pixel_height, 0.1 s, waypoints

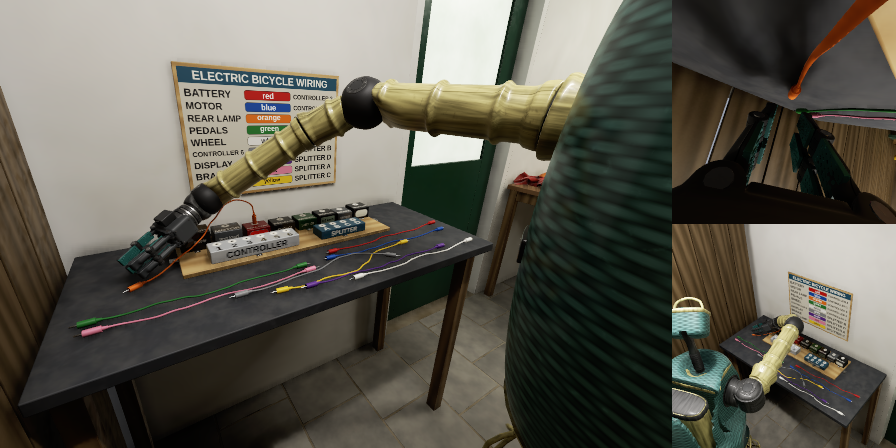R -440 348 595, -43 43 -79, 88 0 -48, 30. Base. Camera 408, 1 37 93, 100 -3 0

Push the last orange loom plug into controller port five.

R137265053500500500489 B500500500
